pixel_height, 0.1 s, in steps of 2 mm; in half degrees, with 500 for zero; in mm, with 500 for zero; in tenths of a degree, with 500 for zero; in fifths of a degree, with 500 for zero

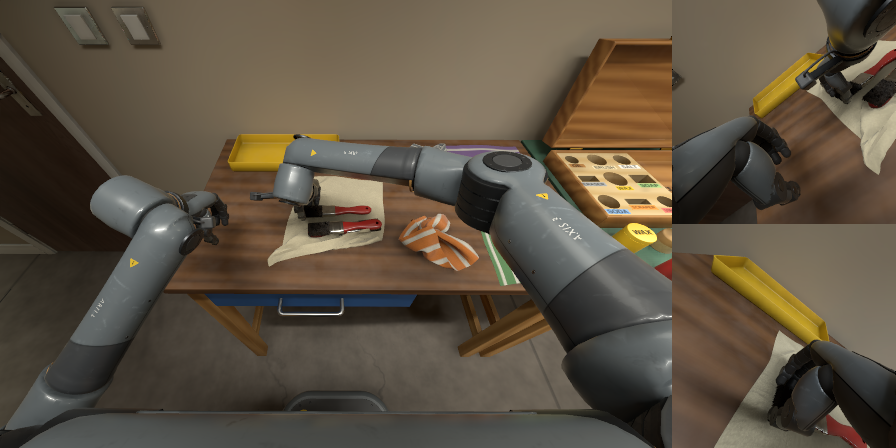R -90 547 484, 1 100 3, 9 -3 100, 31, tips 16 19 123, 25 65 125, 6 68 124, -15 72 121. L -268 464 347, 0 100 0, 0 0 -100, 35, tips 17 -21 124, 26 -72 125, 6 -73 125, -15 -73 121. Base. Head 0 52. Camera 1416, 0 79 62, 100 0 0

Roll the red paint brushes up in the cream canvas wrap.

R304207434500502500485t501509499i500495499m500497499r500500500 L216228476500500500501t500500500i500500500m500500500r500500500 B500500500 E501500
